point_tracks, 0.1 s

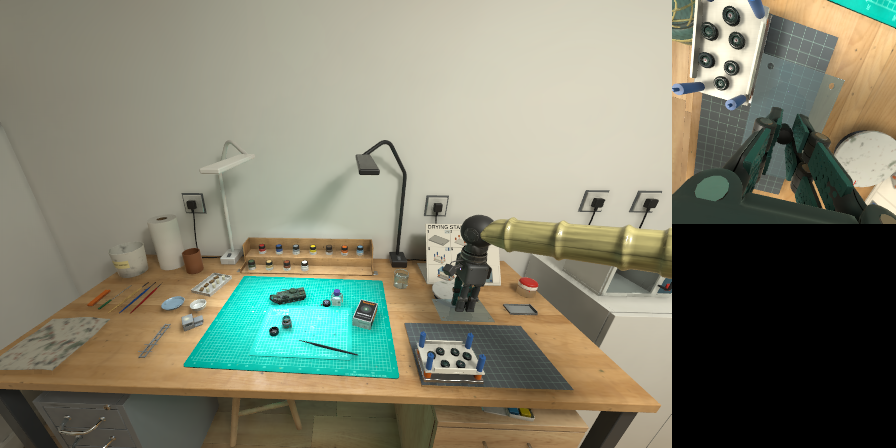R 374 233 771, 0 93 37, 4 -37 93, 16. Base. Camera 647, 0 -92 -38
0: (469.8, 266.9, 0.726)
1: (464.6, 306.2, 0.754)
2: (459.6, 298.3, 0.787)
base: (0.000, 0.000, 0.000)

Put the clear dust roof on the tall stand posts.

0: (468.1, 271.2, 0.689)
1: (461.7, 310.5, 0.724)
2: (458.8, 305.7, 0.742)
